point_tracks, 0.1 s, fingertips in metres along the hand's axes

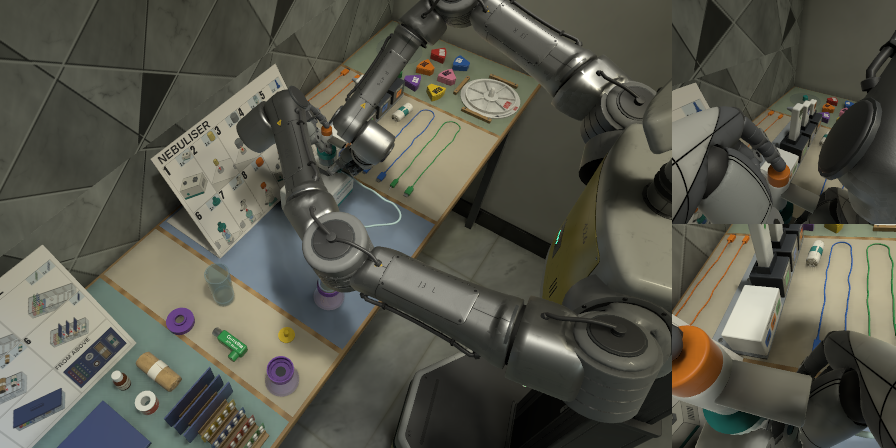R -3 -139 1325, -66 41 63, 54 -32 78, 0, tips 18 38 121, 19 61 122, 7 49 67, -11 47 60. L -22 -205 1198, 61 38 70, 12 83 -55, 38, tips 12 -13 134, 16 -89 135, 7 -47 80, -11 -44 72. Base. Camera 1915, 2 -59 -81
0: (366.7, 145.4, 1.250)
1: (331.8, 170.0, 1.317)
2: (336.1, 168.1, 1.333)
3 thumb: (0.018, 0.038, 0.121)
4 index: (0.019, 0.061, 0.122)
5 middle: (0.007, 0.049, 0.067)
6 ring: (-0.011, 0.047, 0.060)
10: (291.2, 107.2, 1.114)
11: (326.9, 144.2, 1.182)
12: (324.2, 125.8, 1.215)
13 thumb: (0.012, -0.013, 0.134)
14 index: (0.016, -0.089, 0.135)
15 middle: (0.007, -0.047, 0.080)
16 ring: (-0.011, -0.044, 0.072)
base: (0.000, 0.000, 0.000)

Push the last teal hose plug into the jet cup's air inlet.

0: (364.7, 144.6, 1.252)
1: (330.1, 169.2, 1.320)
2: (334.3, 167.4, 1.335)
3 thumb: (0.022, 0.070, 0.105)
4 index: (0.026, 0.033, 0.102)
5 middle: (0.007, 0.048, 0.068)
6 ring: (-0.011, 0.046, 0.060)
10: (291.8, 110.6, 1.125)
11: (327.1, 147.6, 1.191)
12: (324.6, 130.7, 1.223)
13 thumb: (0.013, -0.013, 0.134)
14 index: (0.013, -0.083, 0.135)
15 middle: (0.007, -0.047, 0.081)
